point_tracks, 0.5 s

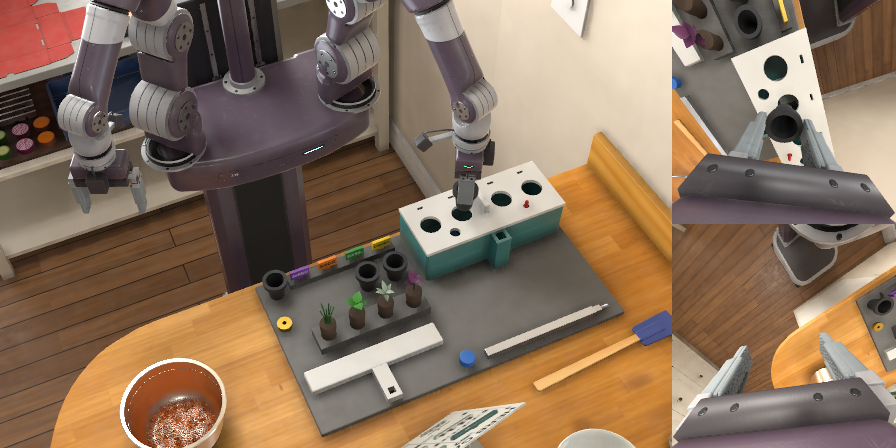R -409 -37 1686, 5 64 77, 100 0 -6, 94. L 250 -71 1763, 4 64 77, 12 -76 63, 49. Base. Camera 1519, -5 -63 -77
0: (97.2, 158.0, 1.594)
1: (82.9, 203.1, 1.689)
2: (143.7, 202.9, 1.683)
10: (469.0, 141.9, 1.672)
11: (465.3, 173.1, 1.785)
12: (464.2, 199.4, 1.742)
base: (0.000, 0.000, 0.000)

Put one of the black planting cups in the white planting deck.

0: (97.5, 157.9, 1.594)
1: (83.1, 202.9, 1.689)
2: (143.9, 202.8, 1.683)
10: (526.6, 116.8, 1.695)
11: (520.0, 150.4, 1.806)
12: (520.2, 172.3, 1.769)
